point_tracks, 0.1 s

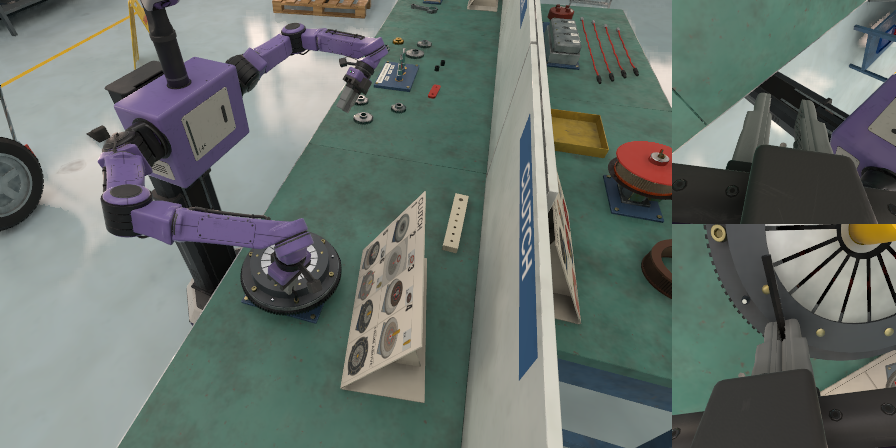R -116 153 963, -12 60 79, 62 -58 53, 5. L 27 -407 1359, -49 85 19, -53 -12 -84, 24. Base. Camera 927, -2 -69 -73
0: (288.9, 259.7, 0.867)
1: (284.3, 288.6, 0.956)
2: (291.2, 282.0, 0.969)
10: (360.2, 74.0, 1.337)
11: (339.5, 103.4, 1.341)
12: (346.1, 108.2, 1.378)
base: (0.000, 0.000, 0.000)

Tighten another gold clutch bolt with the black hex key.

0: (289.5, 260.9, 0.868)
1: (285.5, 288.8, 0.958)
2: (291.2, 283.6, 0.968)
10: (360.2, 73.9, 1.337)
11: (339.5, 103.4, 1.341)
12: (346.1, 108.2, 1.378)
